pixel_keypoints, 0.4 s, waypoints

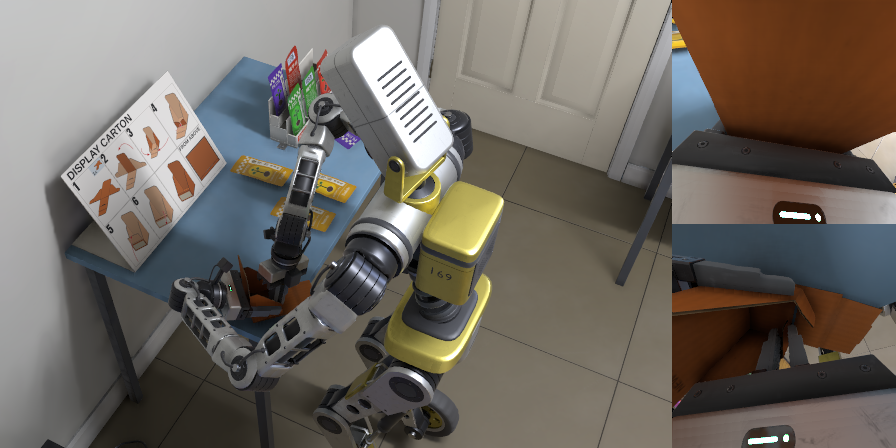R -138 176 1925, -20 79 59, 72 -29 63, 13. L -154 164 1927, 87 3 49, 32 72 -61, 83. Base. Camera 2363, 2 -66 -76

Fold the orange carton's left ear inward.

R448549496432612493448602498 L385604500440627501428580499 B500500500
